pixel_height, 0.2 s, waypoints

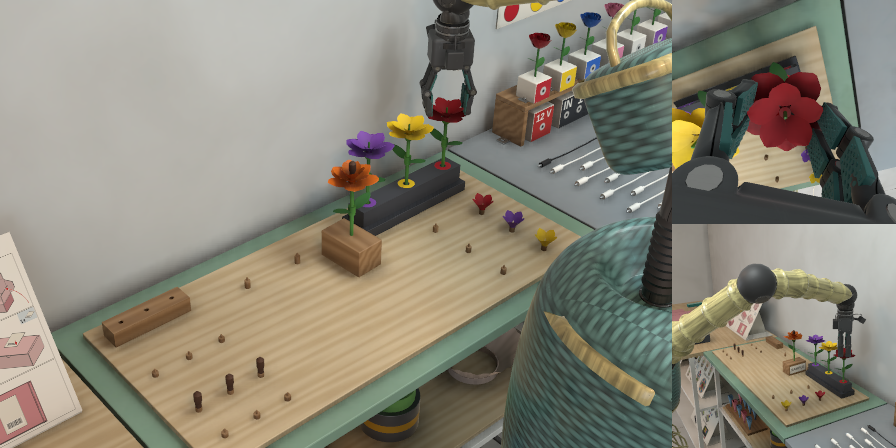R 221 912 1742, 0 100 0, 100 0 8, 63. Base. Camera 1126, 0 57 82, 100 0 0

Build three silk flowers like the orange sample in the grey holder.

R446102214500500500513 B500500500
